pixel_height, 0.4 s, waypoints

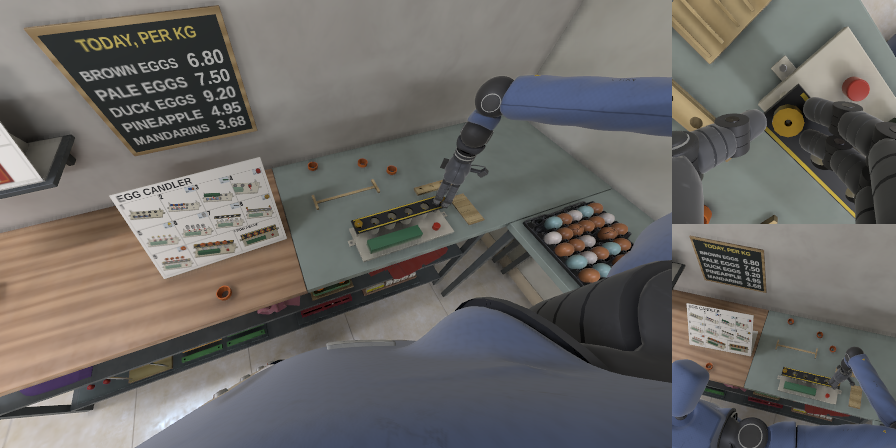R 380 691 579, 0 100 0, -43 0 -90, 30, tips 0 -27 176, 15 26 178, -15 25 178. Base. Head -14 56. Camera 790, 0 83 55, 100 0 0

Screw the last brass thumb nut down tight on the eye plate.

R441195099500408500499t500501500i500499500m500498500 B500500500 E502499
